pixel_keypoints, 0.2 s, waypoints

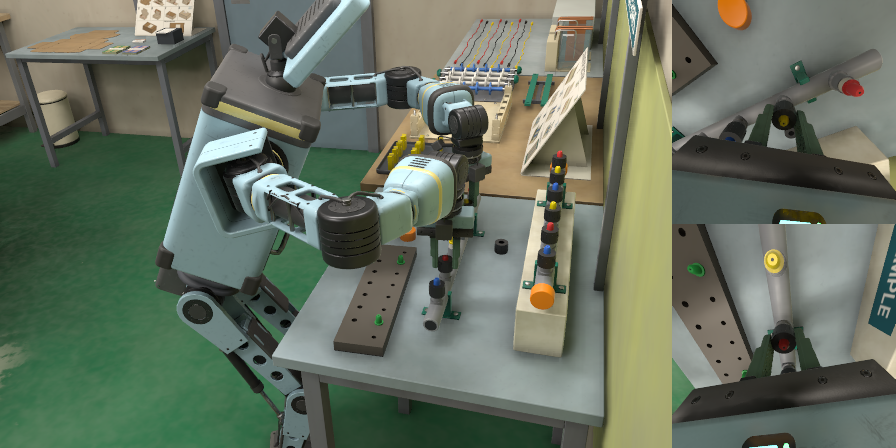R 227 78 1342, 8 87 49, 97 4 -23, 30. L 313 -48 1548, 8 87 49, 85 -32 42, 30. Base. Camera 855, -8 -87 -49

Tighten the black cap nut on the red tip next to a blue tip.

R608479500597553499618555501 L629401500635465499622473501 B500500500
